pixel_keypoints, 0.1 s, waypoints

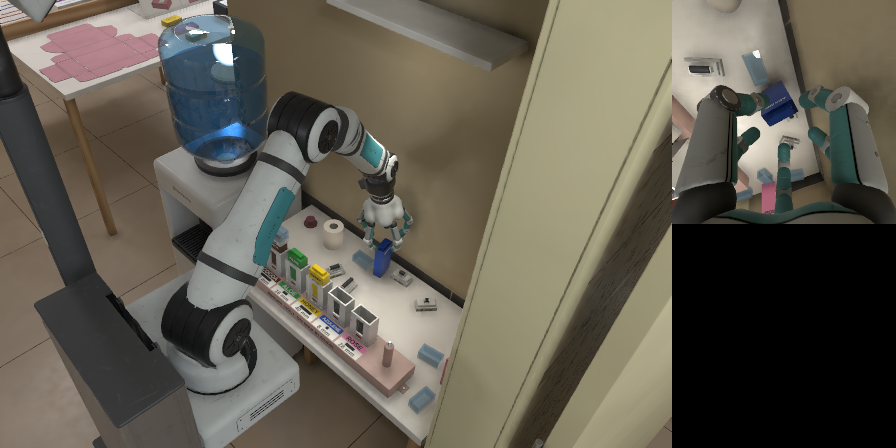R 131 32 1514, 12 67 73, 89 25 -37, 65, tips 0 -40 146, 39 -13 146, 24 33 146, -24 33 147, -39 -12 146. Base. Camera 1185, 3 -74 -68

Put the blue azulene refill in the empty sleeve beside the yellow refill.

R545480510533520509562532510t500500500i500500500m500500500r500500500l500500500 B500500500
